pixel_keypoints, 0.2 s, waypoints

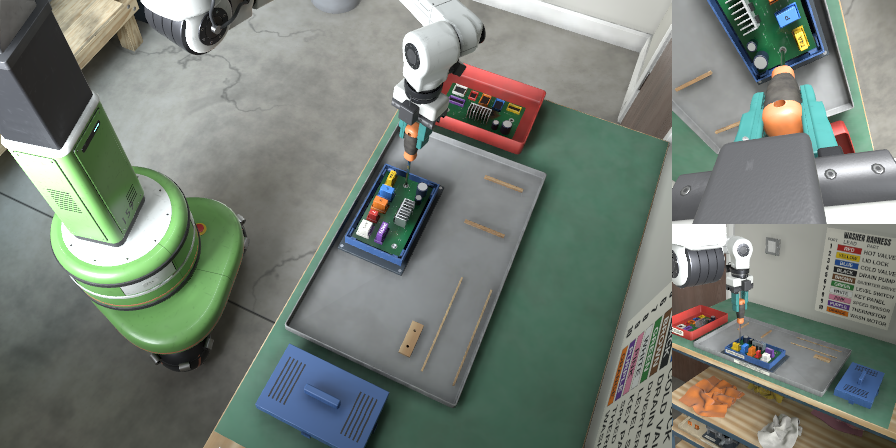R 156 -176 1249, -1 53 85, -76 -55 34, 31. Base. Camera 1187, -1 -51 -86

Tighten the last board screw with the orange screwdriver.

R584306503580373507573365499 B500500500
